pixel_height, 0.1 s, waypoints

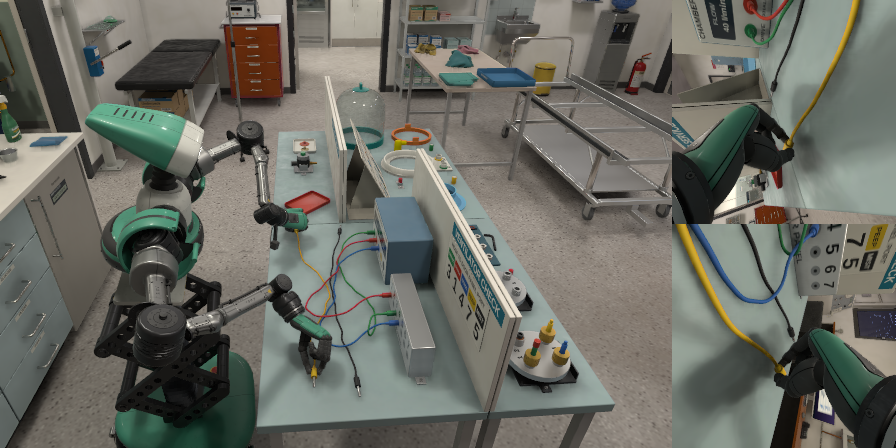R -47 929 792, -4 73 -68, 100 0 -6, 1, tips 14 34 124, 16 58 125, 6 43 71, -10 40 63, -21 39 56. L -139 926 1424, -12 72 68, -99 -1 -17, 1, tips 15 -35 124, 16 -59 126, 6 -44 71, -10 -40 63, -21 -39 56. Base. Camera 953, 0 53 85, 100 -1 0

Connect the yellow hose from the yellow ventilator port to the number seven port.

R313365033500490500499t503519493i504479491m500500498r500500498l501500498 L295226041500509500499t501487495i502513495m500500498r500500499l501500499 B501500500
